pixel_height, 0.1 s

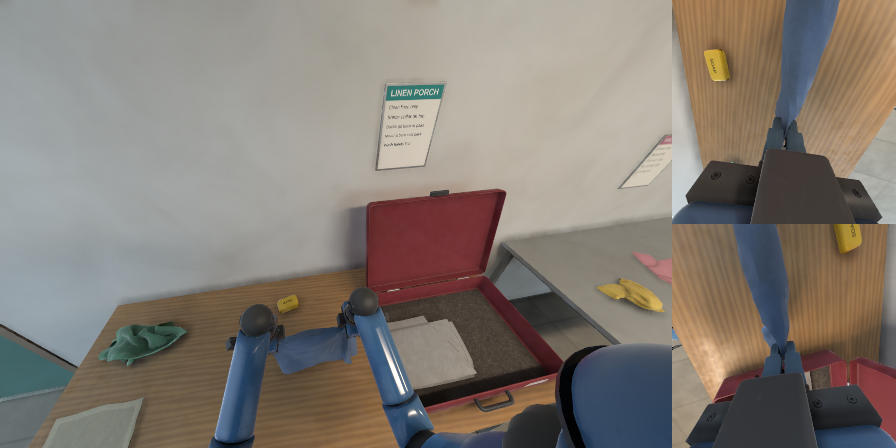R 35 732 372, -16 97 18, -17 -20 96, 8. L -197 734 327, -3 98 20, 19 20 -96, 8. Base. Head -12 38. Camera 985, 0 62 79, 100 0 0

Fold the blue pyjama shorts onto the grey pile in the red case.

R345322287511500501499 L271336287511500502499 B500500500 E500500
